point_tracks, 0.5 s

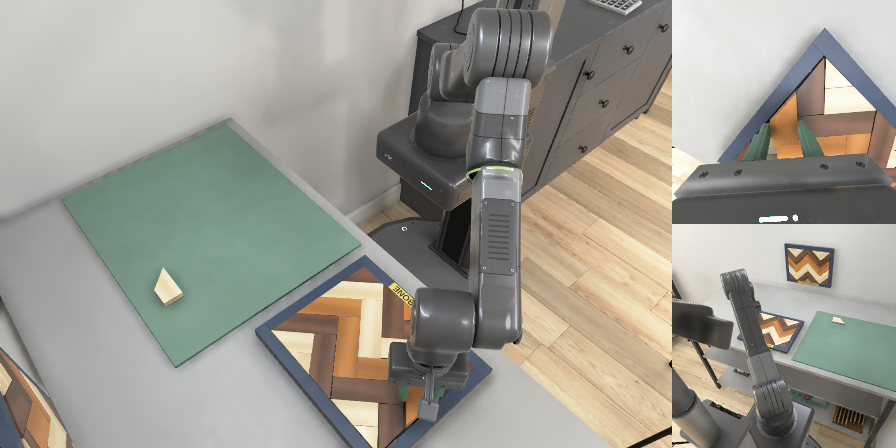R 133 271 832, 0 67 74, -100 -6 6, 38. Base. Camera 855, 0 -67 -74
0: (428.0, 356.8, 0.743)
1: (436.5, 394.1, 0.830)
2: (399.8, 391.1, 0.834)
base: (0.000, 0.000, 0.000)

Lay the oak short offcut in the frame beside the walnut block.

0: (424.4, 361.5, 0.752)
1: (430.4, 397.6, 0.840)
2: (399.7, 395.1, 0.843)
